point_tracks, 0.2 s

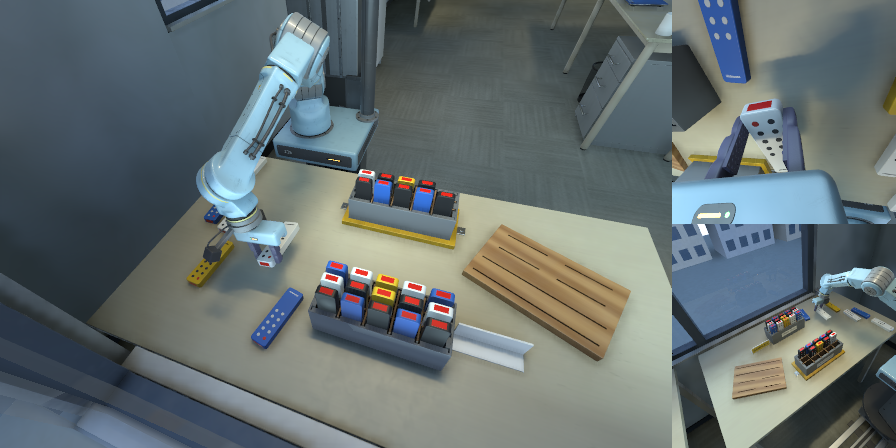R -166 67 669, 17 77 62, -92 -10 37, 39. Base. Camera 624, -5 -66 -75
0: (239.9, 209.9, 0.595)
1: (270.8, 255.1, 0.658)
2: (248.7, 251.6, 0.680)
base: (0.000, 0.000, 0.000)

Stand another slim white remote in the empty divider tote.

0: (256.9, 179.5, 0.593)
1: (280.5, 230.8, 0.646)
2: (273.0, 230.7, 0.655)
